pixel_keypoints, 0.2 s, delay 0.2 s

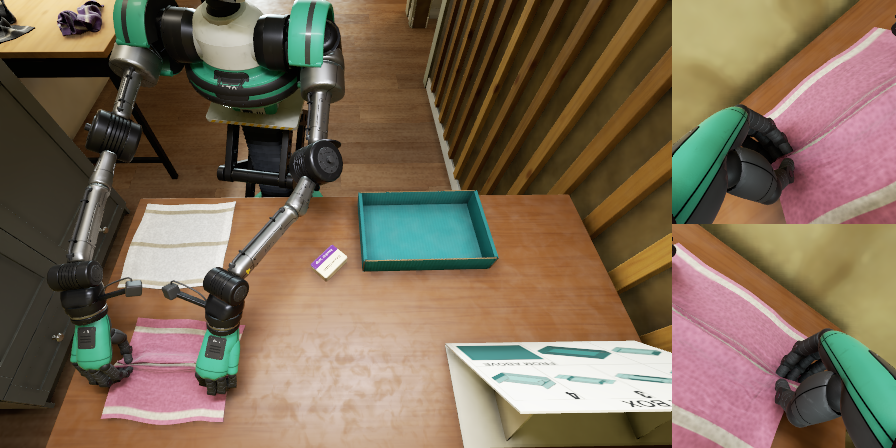R -440 288 718, 8 56 83, 2 83 -56, 4, tips 17 49 116, 20 66 123, 4 69 123, -13 73 121, -27 75 110. L -247 299 710, -10 54 83, 16 -82 55, 6, tips 17 -45 118, 20 -64 123, 4 -67 123, -12 -71 122, -28 -73 110. Base. Camera 774, 0 -55 -84

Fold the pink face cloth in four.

R256680507298683516290718498t498475508i500505502m500502502r500499500l500499500 L372693507387692516379729498t498522506i500493502m500496502r500498500l500498500 B500500500
